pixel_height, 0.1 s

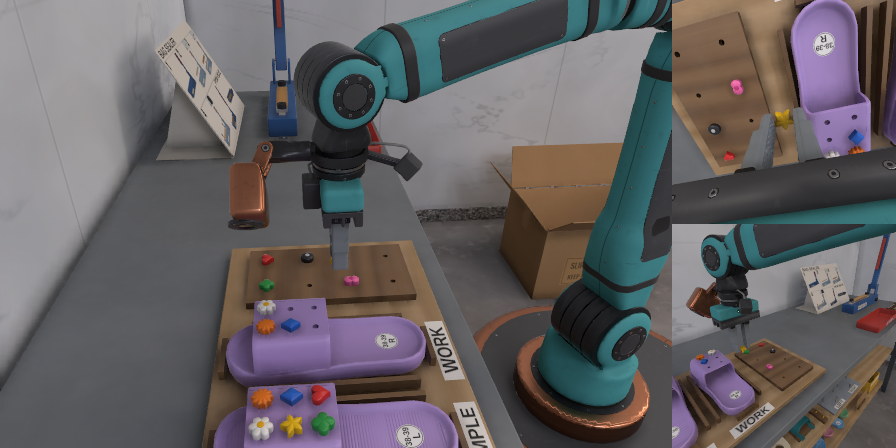R 4 380 572, 1 100 1, 9 0 -100, 21. Camera 512, 0 50 86, 100 0 0

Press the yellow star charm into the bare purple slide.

R302269135499500500479
